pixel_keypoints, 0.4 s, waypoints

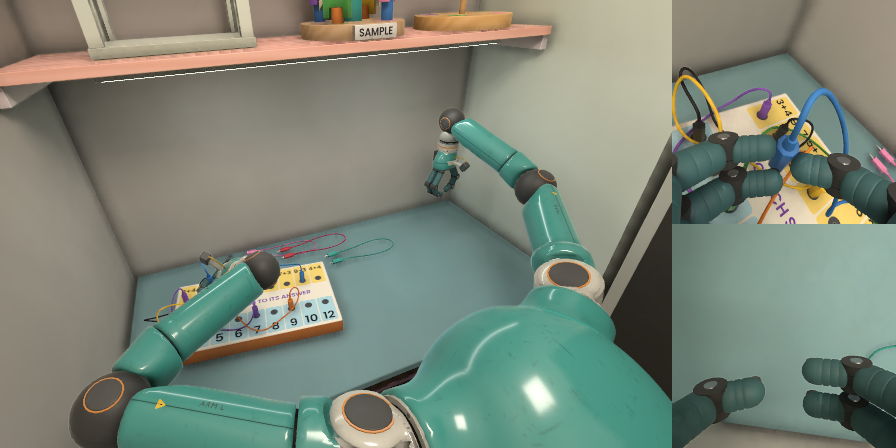R 343 -100 1145, 3 85 53, -82 33 -47, 22, tips 0 -20 129, 12 19 131, -12 19 131. L -295 136 838, -66 21 73, 38 -75 55, 6, tips 0 13 129, 12 -13 131, -12 -8 130. Base. Camera 716, -4 -84 -54

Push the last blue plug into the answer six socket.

R609401500607451498600455502t500501499i500500500m500500500 L420569511397583501392593504t500497499i500504498m500501500 B500500500
